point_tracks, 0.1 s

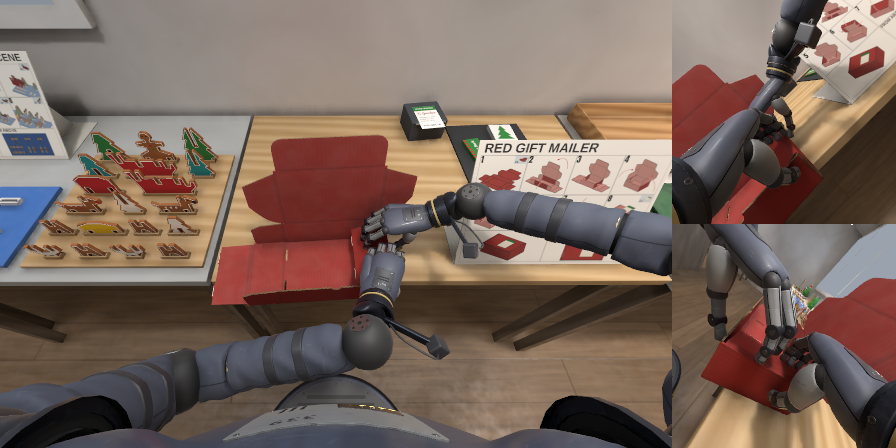R 103 51 670, -36 53 77, -93 -19 -31, 49, tips 15 14 124, 21 79 125, 4 78 125, -12 80 122, -28 82 109. L 113 107 607, 13 18 97, -28 95 -14, 52, tips 15 -13 125, 21 -81 125, 4 -80 125, -12 -81 121, -27 -83 109. Base. Head 0 56. Camera 1448, 0 -57 -82
0: (407.3, 216.6, 0.577)
1: (391.7, 247.1, 0.680)
2: (365.5, 242.0, 0.659)
3: (0.015, 0.014, 0.124)
4: (0.021, 0.079, 0.125)
5: (0.004, 0.078, 0.125)
6: (-0.012, 0.080, 0.122)
7: (-0.028, 0.082, 0.109)
10: (391.8, 272.6, 0.490)
11: (384.0, 290.1, 0.602)
12: (392.7, 256.9, 0.612)
13: (0.015, -0.013, 0.125)
14: (0.021, -0.081, 0.125)
15: (0.004, -0.080, 0.125)
16: (-0.012, -0.081, 0.121)
17: (-0.027, -0.083, 0.109)
base: (0.000, 0.000, 0.000)
head: (0.000, 0.969)

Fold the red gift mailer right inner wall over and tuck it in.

0: (395.8, 217.7, 0.581)
1: (390.6, 247.8, 0.684)
2: (362.9, 245.5, 0.672)
5: (0.004, 0.078, 0.126)
7: (-0.028, 0.081, 0.109)
10: (391.7, 272.2, 0.491)
11: (384.0, 289.5, 0.603)
12: (392.5, 257.0, 0.613)
13: (0.014, -0.014, 0.124)
15: (0.004, -0.081, 0.125)
